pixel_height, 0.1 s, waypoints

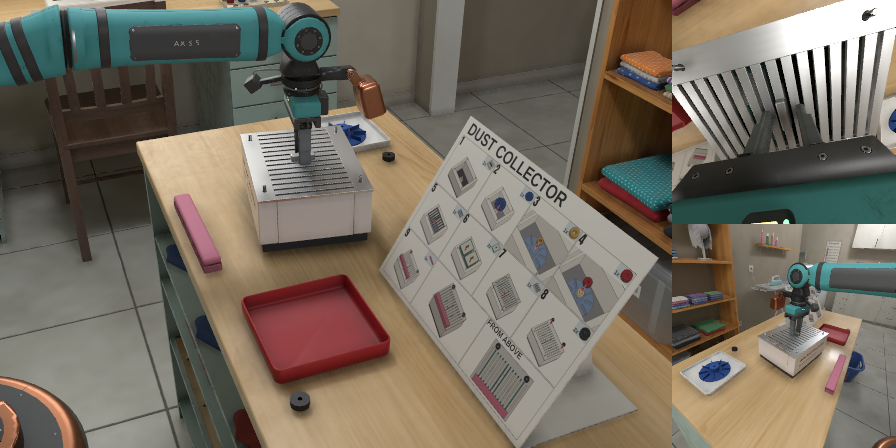R -57 647 1256, 0 100 0, -21 0 98, 34. Camera 775, 0 54 84, 100 -1 0

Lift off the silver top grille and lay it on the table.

R302152128500500500466
